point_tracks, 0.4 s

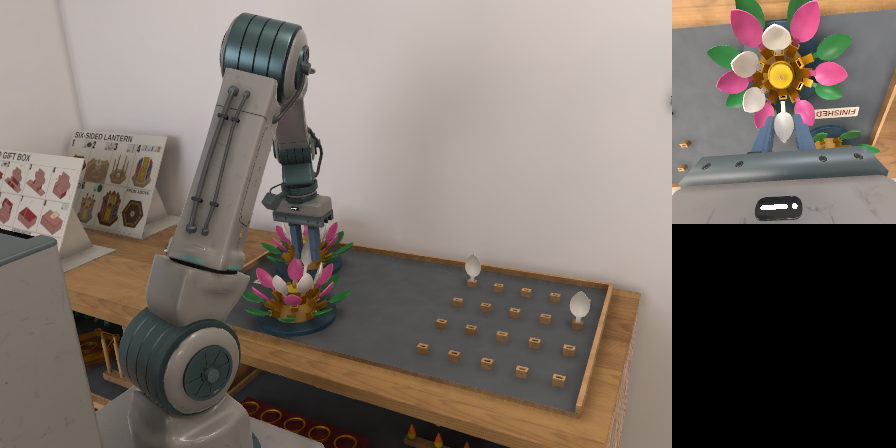R -57 59 1179, 8 91 40, -88 -12 46, 27. Base. Camera 568, -5 -94 -33
0: (299.9, 196.5, 1.131)
1: (316.4, 254.1, 1.168)
2: (296.5, 250.8, 1.190)
base: (0.000, 0.000, 0.000)

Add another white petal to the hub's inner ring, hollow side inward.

0: (299.6, 198.4, 1.131)
1: (315.5, 255.8, 1.169)
2: (297.0, 252.7, 1.189)
